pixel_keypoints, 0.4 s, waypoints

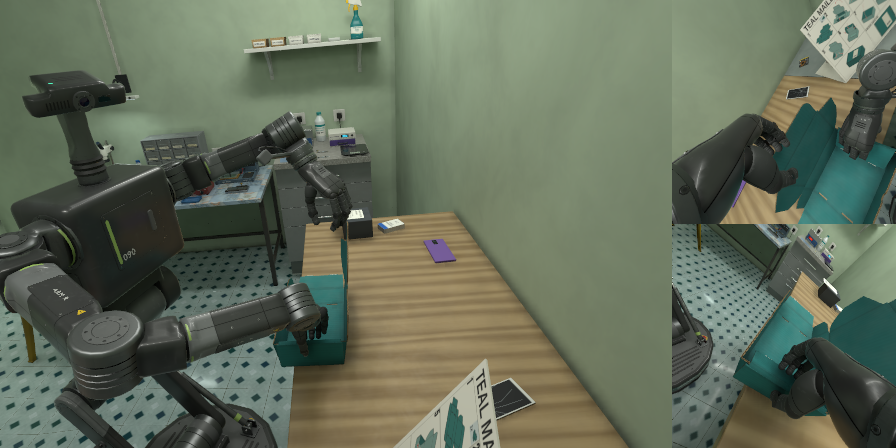R -69 279 904, 8 88 46, 2 -46 89, 34, tips 16 24 123, 21 73 125, 4 73 124, -12 72 121, -27 72 109. L -25 -5 898, 3 88 47, -86 -22 46, 34, tips 15 -23 124, 21 -71 126, 4 -72 125, -12 -72 122, -28 -74 109. Base. Camera 1548, -8 -90 -44

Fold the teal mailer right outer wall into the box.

R463616500469687503470666497t501503500i500500500m500498500r500500500l500500500 L508431483496503475518506490t500500500i500500499m500499500r500500500l500500500 B500500500
